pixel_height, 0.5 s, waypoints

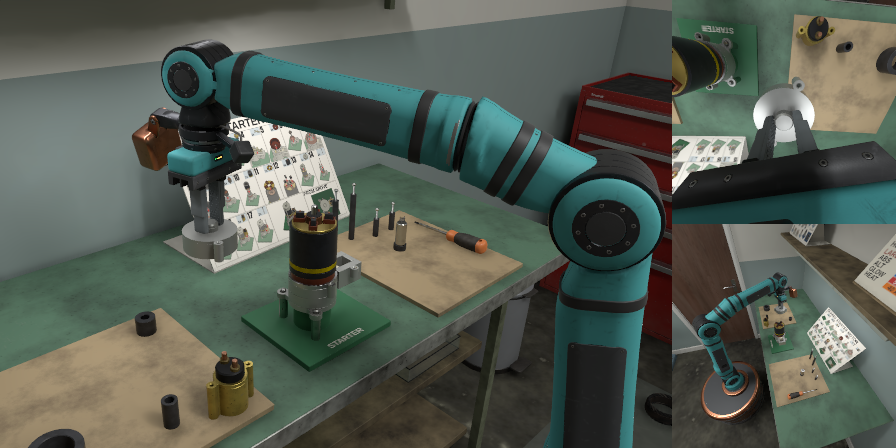R -180 409 842, 0 100 0, -49 -1 -87, 25. Base. Camera 654, 2 44 90, 100 -4 0

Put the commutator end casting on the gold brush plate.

R304162318500471500487 B500500500
